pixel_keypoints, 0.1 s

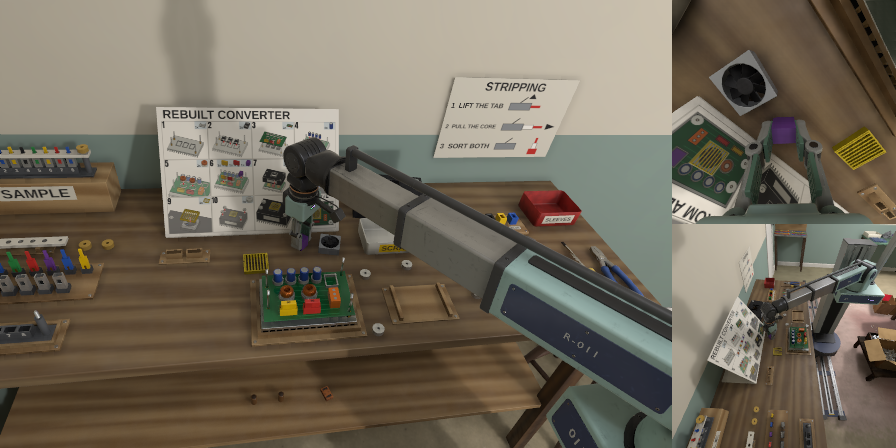R -83 35 1076, -9 76 64, -52 52 -68, 27. Base. Camera 753, 9 -76 -64

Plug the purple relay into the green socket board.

R468461494468517486463523503 B500500500
